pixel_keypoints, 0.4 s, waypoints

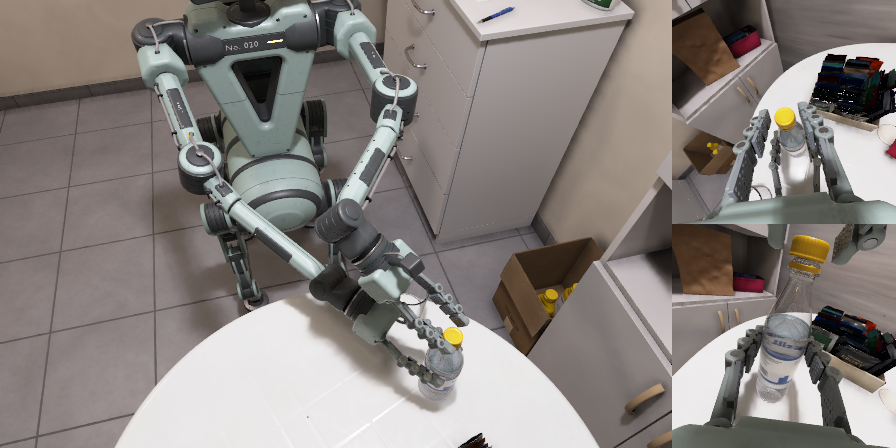R 184 240 865, 81 54 -22, -57 65 -51, 56. L 176 165 777, 70 69 18, -52 67 -53, 43. Camera 1659, -1 -62 -78

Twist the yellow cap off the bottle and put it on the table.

R547645499613681499595730502 L575556523598672507627639494
